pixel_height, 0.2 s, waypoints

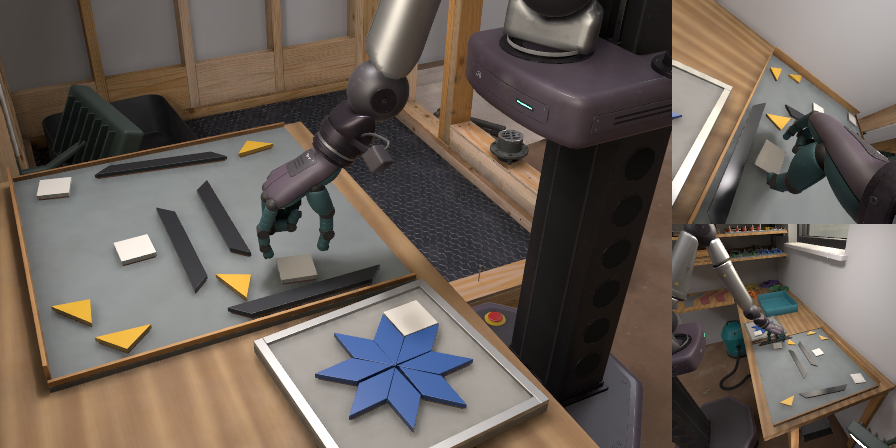R -56 596 818, 0 100 0, -97 0 -23, 39, tips 15 10 125, 15 84 126, 7 44 74, -10 40 66, -21 39 60. Base. Camera 650, 0 57 83, 100 0 0

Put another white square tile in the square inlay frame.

R295258031500500501499t501499500i500501500m500500499r500500499l499501499 B500501500
